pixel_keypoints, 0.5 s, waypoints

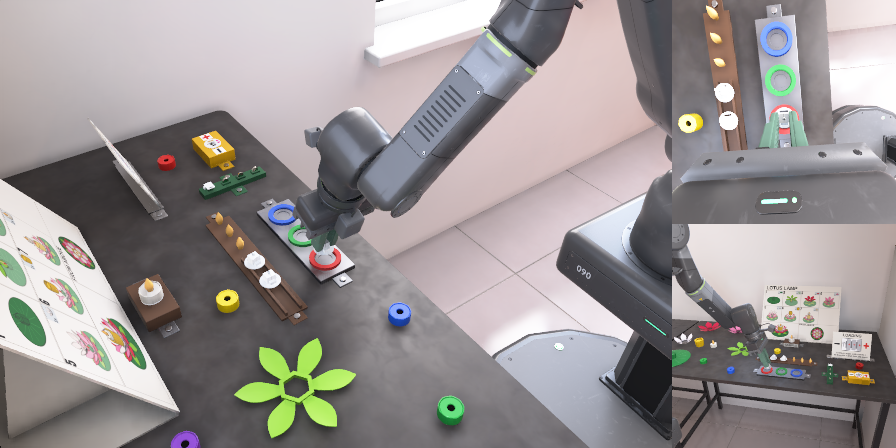R -17 24 924, -19 53 83, 83 -36 42, 14. Camera 668, 0 -76 -65

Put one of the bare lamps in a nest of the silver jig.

R504463501481534503497524500
